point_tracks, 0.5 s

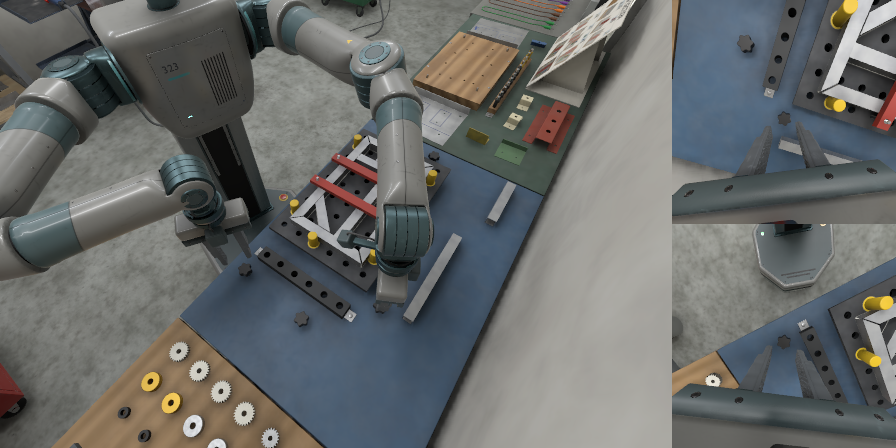R -231 71 728, 3 53 85, 95 -28 15, 44. L 102 148 671, 2 53 85, 16 -84 52, 44. Base. Camera 755, -2 -53 -85
0: (216.7, 226.7, 0.626)
1: (220.7, 258.2, 0.723)
2: (248.3, 249.9, 0.733)
10: (390.3, 269.8, 0.569)
11: (384.4, 278.8, 0.687)
12: (382.1, 307.5, 0.654)
base: (0.000, 0.000, 0.000)

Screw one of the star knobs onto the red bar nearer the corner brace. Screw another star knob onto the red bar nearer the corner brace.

0: (221.0, 232.3, 0.647)
1: (224.0, 262.1, 0.743)
2: (250.8, 253.8, 0.753)
10: (388.6, 274.5, 0.589)
11: (383.2, 282.5, 0.707)
12: (380.9, 310.5, 0.674)
